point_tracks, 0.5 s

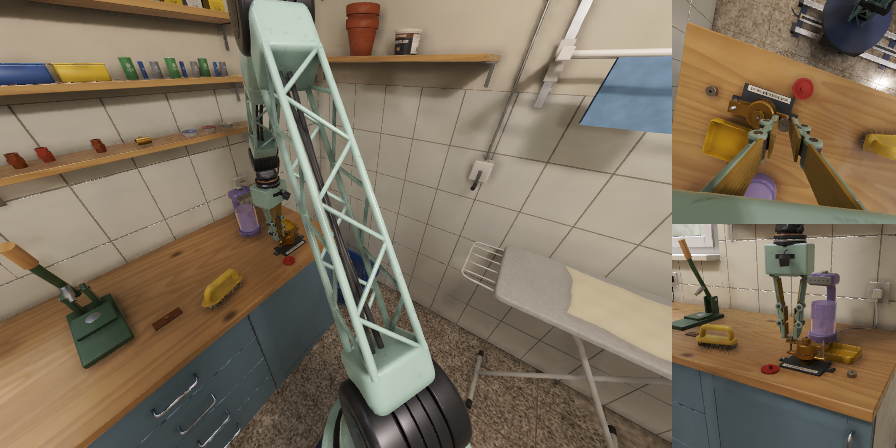R -257 42 989, 0 81 58, -46 51 -72, 23. Base. Camera 713, 0 -81 -58
0: (272.4, 209.4, 0.919)
1: (279.9, 229.9, 1.005)
2: (273.6, 235.2, 0.974)
base: (0.000, 0.000, 0.000)

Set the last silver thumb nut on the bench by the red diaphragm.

0: (272.4, 208.8, 0.918)
1: (276.5, 230.6, 0.995)
2: (277.1, 233.3, 0.980)
